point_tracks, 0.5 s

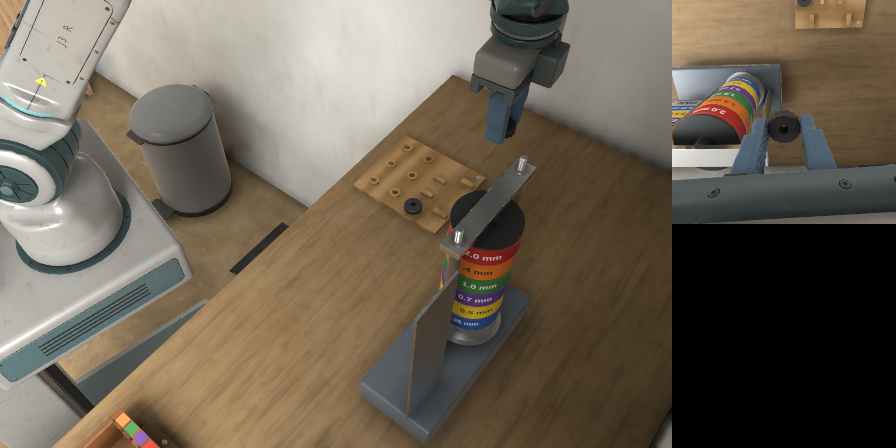R 190 -116 714, 5 61 79, 59 -65 47, 29. Base. Camera 822, -5 -61 -79
0: (522.2, 29.8, 0.619)
1: (492.9, 133.3, 0.702)
2: (513.0, 108.4, 0.725)
base: (0.000, 0.000, 0.000)

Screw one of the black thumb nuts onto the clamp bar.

0: (540.7, 30.2, 0.561)
1: (514.4, 141.4, 0.645)
2: (520.1, 116.6, 0.667)
